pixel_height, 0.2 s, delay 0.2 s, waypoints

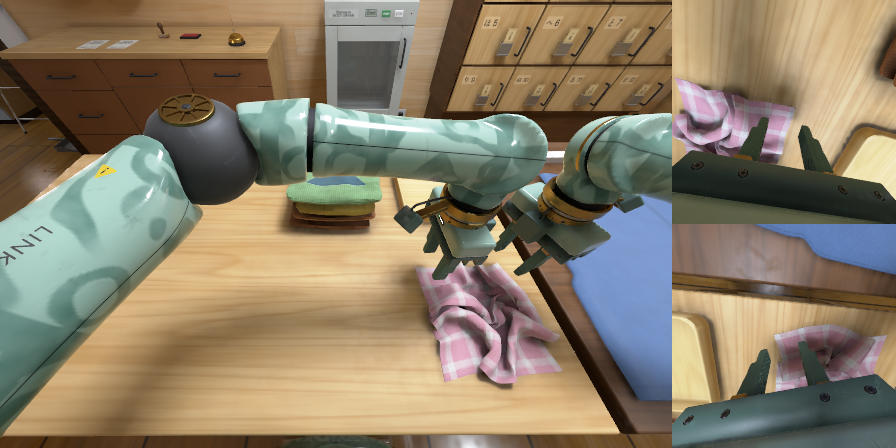R 306 364 231, -2 100 0, 32 1 -95, 40. L 171 363 224, 1 100 0, -5 1 100, 43. Base. Head 0 50. Camera 415, 0 77 64, 100 0 0

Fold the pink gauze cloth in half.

R504263026499502500500 L430266027500500499500 B500500500 E500495
